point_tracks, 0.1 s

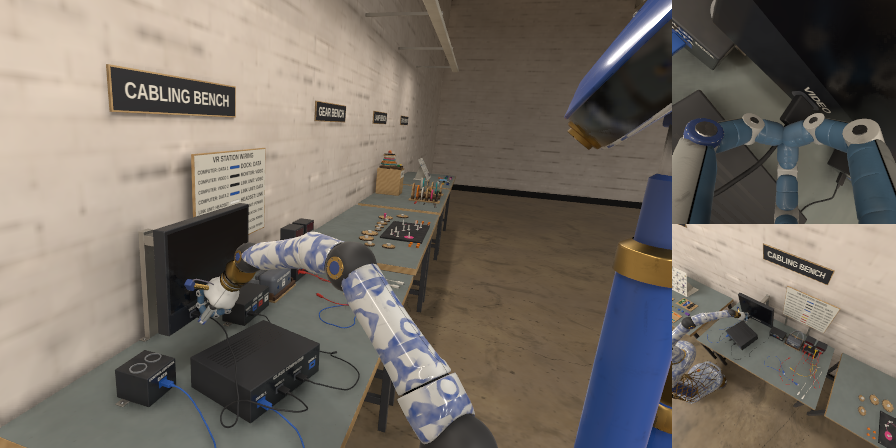R -356 247 1106, -59 66 46, 14 -48 87, 0, tips 0 -7 133, 5 3 131, -6 7 135. Base. Camera 702, 6 -97 -24
0: (223.7, 288.7, 1.051)
1: (201.2, 317.4, 1.097)
2: (204.3, 312.4, 1.114)
3: (0.000, -0.007, 0.133)
4: (0.005, 0.003, 0.131)
5: (-0.006, 0.007, 0.135)
base: (0.000, 0.000, 0.000)

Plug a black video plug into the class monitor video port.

0: (224.2, 289.1, 1.049)
1: (199.6, 320.9, 1.085)
2: (206.5, 309.7, 1.124)
3: (0.000, 0.015, 0.111)
4: (-0.019, -0.011, 0.103)
5: (0.021, -0.011, 0.100)
